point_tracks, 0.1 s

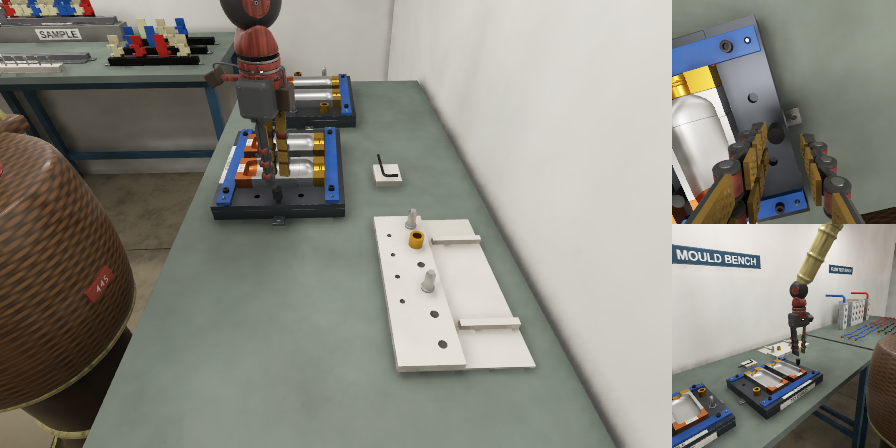R -116 -97 659, -1 75 67, -20 65 -73, 32. Camera 481, -1 -74 -67
0: (264.7, 108.7, 0.579)
1: (277.2, 163.3, 0.678)
2: (268.2, 178.5, 0.640)

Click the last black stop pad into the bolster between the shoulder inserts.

0: (264.8, 107.3, 0.586)
1: (274.6, 161.4, 0.685)
2: (270.9, 176.7, 0.646)
